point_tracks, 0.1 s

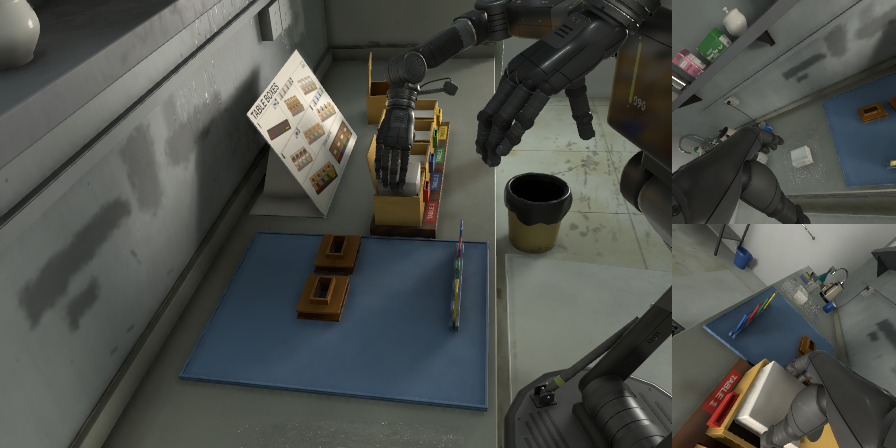R 143 -111 1347, 0 83 56, -20 55 -81, 86, tips 14 -4 125, 21 98 126, 4 95 126, -12 95 123, -28 99 105. L 222 -95 680, 9 83 55, 98 -17 10, 96, tips 15 12 123, 21 -106 124, 4 -106 125, -13 -107 122, -28 -104 102. Base. Camera 793, -9 -83 -56
0: (403.5, 121.8, 1.280)
1: (402.7, 161.0, 1.390)
2: (397.3, 184.2, 1.304)
3: (0.014, -0.004, 0.125)
4: (0.021, 0.098, 0.126)
5: (0.004, 0.095, 0.126)
6: (-0.012, 0.095, 0.123)
7: (-0.028, 0.099, 0.105)
10: (546.1, 28.6, 0.614)
11: (584.8, 129.0, 0.686)
12: (485.3, 145.9, 0.674)
13: (0.015, 0.012, 0.123)
14: (0.021, -0.106, 0.124)
15: (0.004, -0.106, 0.125)
16: (-0.013, -0.107, 0.122)
17: (-0.028, -0.104, 0.102)
base: (0.000, 0.000, 0.000)

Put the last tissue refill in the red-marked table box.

0: (403.3, 125.5, 1.285)
1: (402.1, 165.9, 1.389)
2: (397.5, 185.8, 1.315)
3: (0.014, 0.027, 0.126)
4: (0.020, 0.084, 0.128)
5: (0.004, 0.087, 0.126)
6: (-0.012, 0.090, 0.123)
7: (-0.028, 0.100, 0.105)
10: (545.9, 28.6, 0.614)
11: (584.7, 129.1, 0.686)
12: (485.1, 146.0, 0.674)
